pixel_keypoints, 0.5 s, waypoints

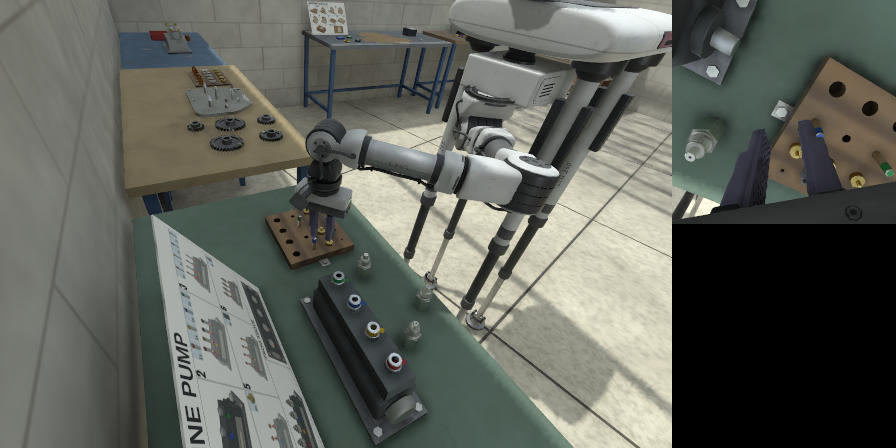R -33 19 723, -7 77 63, -94 -27 22, 24. Base. Camera 596, 8 -77 -64

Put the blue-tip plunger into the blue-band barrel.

R479456594486519585470511584
